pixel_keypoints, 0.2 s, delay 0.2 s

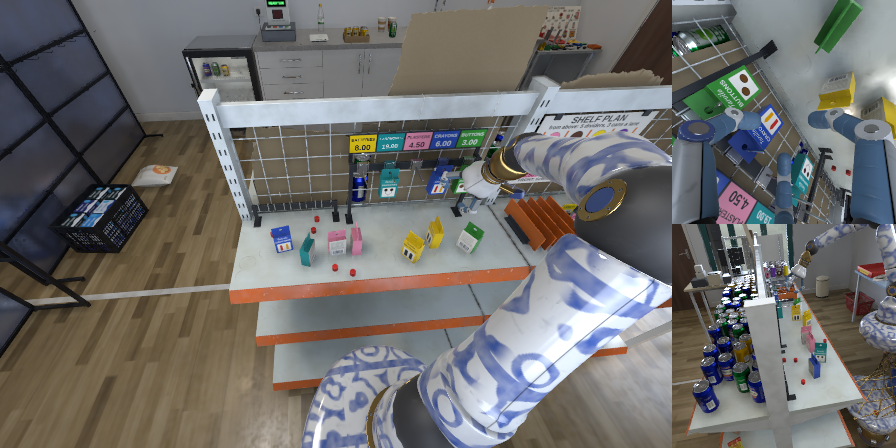R 344 -90 754, -7 18 98, -83 54 -15, 59, tips 0 -37 139, 33 19 141, -32 19 141. Base. Camera 682, 0 -68 -73

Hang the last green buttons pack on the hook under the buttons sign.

R671431533653469515634487481t500494507i505503506m494503506 B500500500
